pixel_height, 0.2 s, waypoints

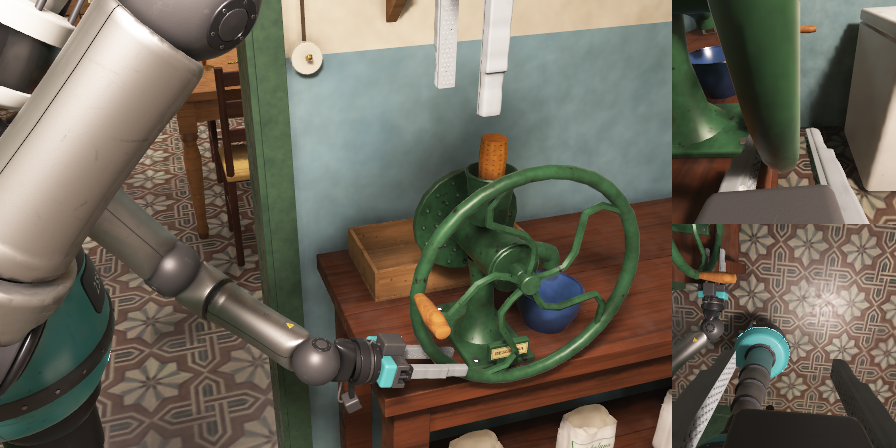R 109 159 559, 0 100 0, 25 0 -97, 80. L 160 668 803, 92 27 29, 31 -3 -95, 36. Camera 743, -2 46 89, 100 3 0

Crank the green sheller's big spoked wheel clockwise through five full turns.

R465086584 L452359076500500500464
